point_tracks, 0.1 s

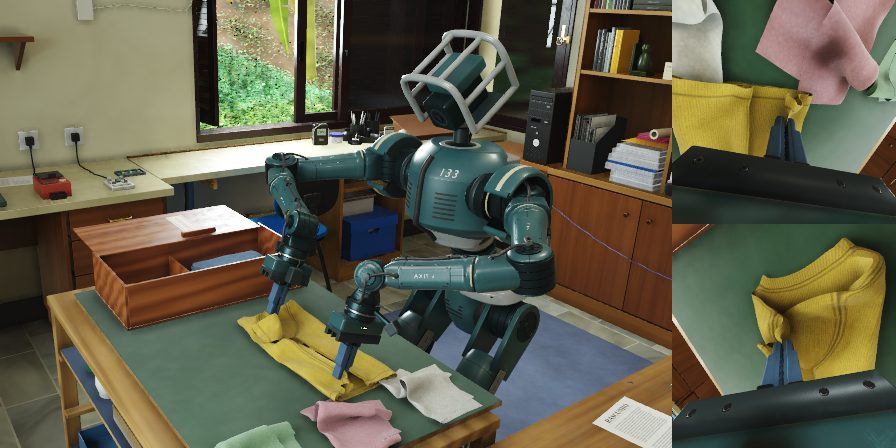R -147 199 1565, -34 94 8, 75 21 63, 2. L 9 299 1349, -30 95 12, -76 -17 -63, 2. Base. Camera 764, 3 -95 -32
0: (289.2, 260.2, 1.555)
1: (268.4, 307.5, 1.558)
2: (276.0, 308.8, 1.572)
10: (357.9, 315.9, 1.335)
11: (335.3, 371.1, 1.342)
12: (343.7, 371.4, 1.356)
base: (0.000, 0.000, 0.000)

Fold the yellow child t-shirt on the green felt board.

0: (289.9, 261.1, 1.556)
1: (268.9, 308.2, 1.559)
2: (276.4, 309.5, 1.573)
10: (358.7, 316.3, 1.336)
11: (336.4, 371.5, 1.343)
12: (344.1, 371.8, 1.356)
